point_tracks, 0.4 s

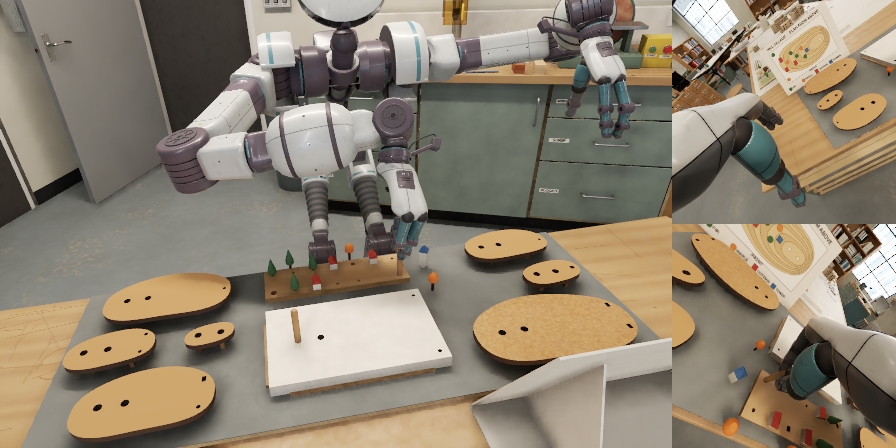R 129 48 930, -12 87 48, 16 50 -85, 0, tips 21 43 153, 24 70 155, 9 53 85. L 562 -231 1014, 6 86 51, -15 -50 85, 119, tips 21 14 152, 30 -130 154, 6 -130 154. Base. Camera 1393, -6 -86 -51
0: (410.2, 193.8, 0.872)
1: (397.2, 244.2, 0.938)
2: (400.0, 249.6, 0.921)
3: (0.021, 0.043, 0.153)
4: (0.024, 0.070, 0.155)
5: (0.009, 0.053, 0.085)
10: (601.9, 62.3, 0.953)
11: (570.5, 109.5, 1.073)
12: (609.8, 128.6, 0.955)
13: (0.021, 0.014, 0.152)
14: (0.030, -0.130, 0.154)
15: (0.006, -0.130, 0.154)
base: (0.000, 0.000, 0.000)

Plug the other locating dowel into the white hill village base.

0: (408.6, 182.8, 0.854)
1: (395.4, 235.0, 0.920)
2: (398.2, 240.3, 0.903)
3: (0.022, 0.051, 0.151)
4: (0.026, 0.062, 0.152)
5: (0.009, 0.054, 0.081)
